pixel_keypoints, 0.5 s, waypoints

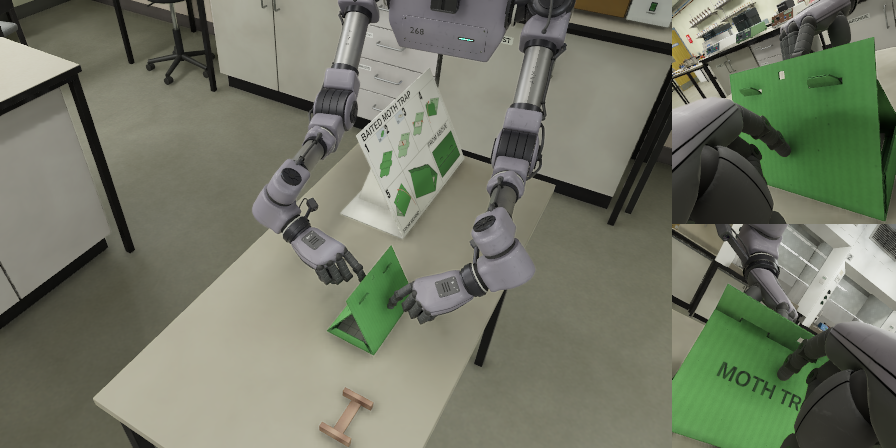R 22 122 1161, 41 83 39, 62 7 -79, 54, tips 16 -1 125, 25 93 125, 5 43 75, -11 40 66, -27 37 60. L 158 172 1131, -30 58 76, 94 3 35, 54, tips 15 0 124, 25 -93 126, 5 -43 74, -11 -40 66, -27 -37 60. Base. Camera 921, 1 -75 -67

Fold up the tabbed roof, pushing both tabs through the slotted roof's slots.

R487515500499581502522589498t500500500i500501501m500500500r500500501l500500500 L600581507592624507557626506t500500500i500498500m500500500r500500500l500499500
